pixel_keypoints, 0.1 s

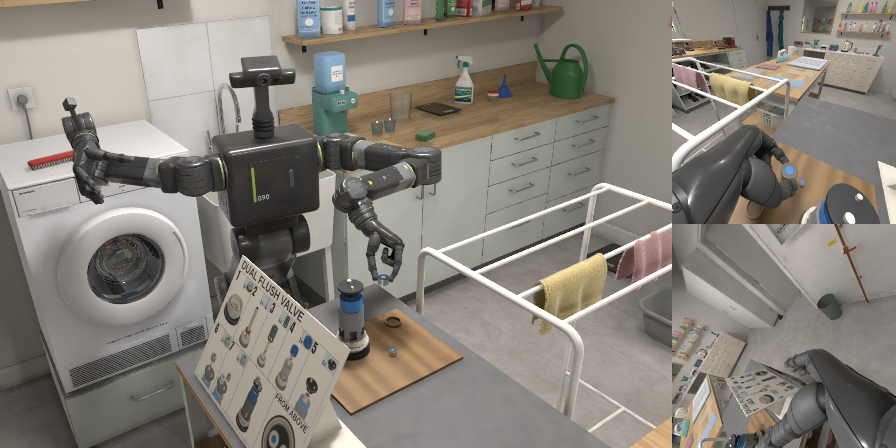R -518 -113 1403, 90 34 -26, -43 70 -57, 96, tips 15 -12 123, 21 106 124, 4 106 125, -13 107 122, -28 104 102. L 112 121 1405, -10 97 -22, -98 -6 20, 11, tips 15 -28 124, 16 -64 126, 7 -45 63, -10 -43 56, -22 -42 50. Base. Camera 902, -3 -90 -43

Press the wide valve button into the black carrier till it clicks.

R238402500294403500262451500 L543483478529557480537558480t502482495i503517495m500500500r500500501l500500500
